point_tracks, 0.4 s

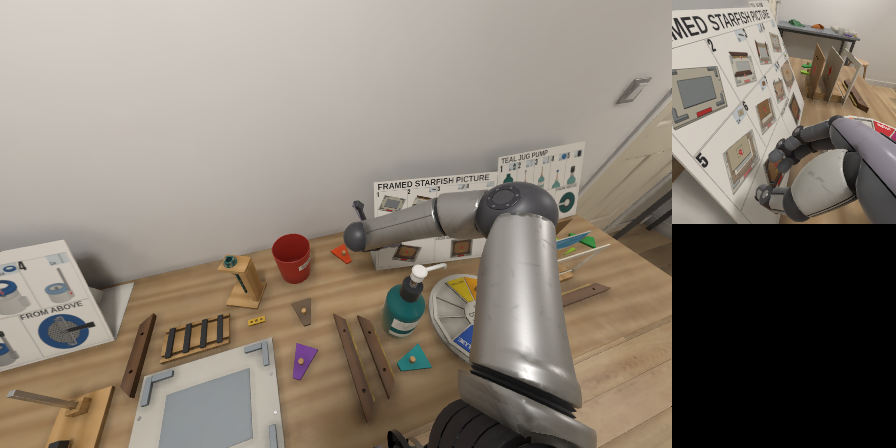R 152 35 718, 2 9 100, 100 2 -2, 21, tips 12 22 104, 20 56 105, 6 56 106, -8 34 55. Base. Camera 698, 0 -70 -71
0: (394.3, 232.5, 0.598)
1: (378.3, 234.4, 0.718)
2: (392.0, 234.6, 0.718)
3: (0.012, 0.022, 0.104)
4: (0.020, 0.056, 0.105)
5: (0.006, 0.056, 0.106)
6: (-0.008, 0.034, 0.055)
base: (0.000, 0.000, 0.000)

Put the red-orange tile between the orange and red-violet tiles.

0: (364.4, 243.0, 0.640)
1: (345.1, 246.7, 0.750)
2: (356.9, 243.0, 0.761)
6: (-0.008, 0.033, 0.055)
